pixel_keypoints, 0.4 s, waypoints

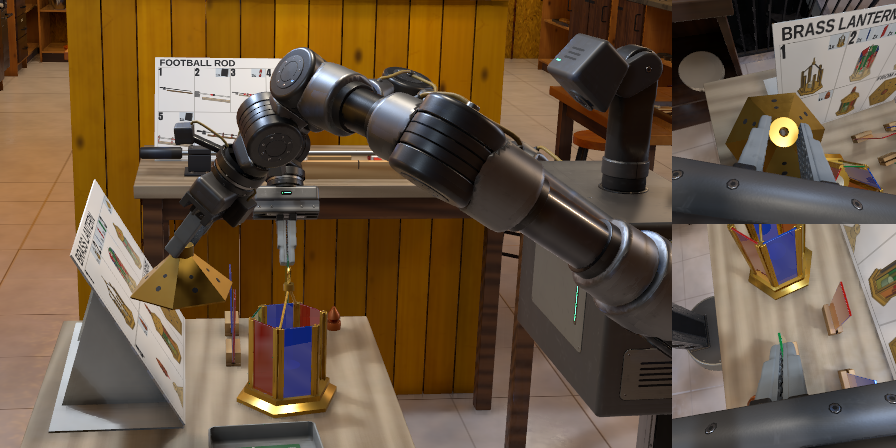R -82 56 1868, 4 96 -29, -99 1 -11, 2. L -204 25 1484, -58 69 44, 37 -26 89, 29. Camera 1559, 3 -96 -28

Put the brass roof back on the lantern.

R476391427478498426467498428 L395432500351523491344529509
